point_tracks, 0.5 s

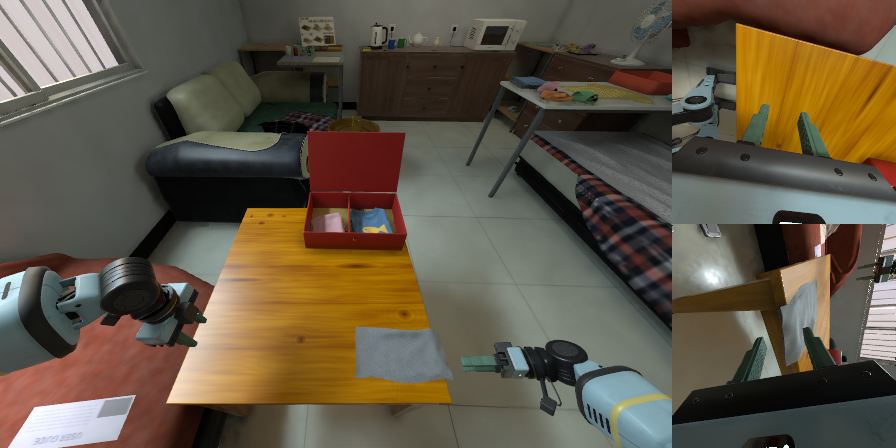R 345 369 589, -90 24 35, -42 -62 -66, 52. L -325 247 518, 8 70 71, 1 -71 70, 41. Base. Head 0 45. Camera 1234, 0 -71 -71
0: (520.8, 362.3, 0.547)
1: (466.7, 366.1, 0.613)
2: (465.6, 360.3, 0.566)
10: (162.2, 307.2, 0.433)
11: (200.1, 316.6, 0.540)
12: (188.3, 344.1, 0.497)
base: (0.000, 0.000, 0.000)
head: (0.001, 0.787)

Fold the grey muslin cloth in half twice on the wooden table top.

0: (508.5, 363.0, 0.552)
1: (456.2, 366.6, 0.617)
2: (454.3, 361.2, 0.572)
10: (162.3, 307.1, 0.433)
11: (200.1, 316.5, 0.540)
12: (188.4, 344.0, 0.497)
head: (0.003, 0.787)
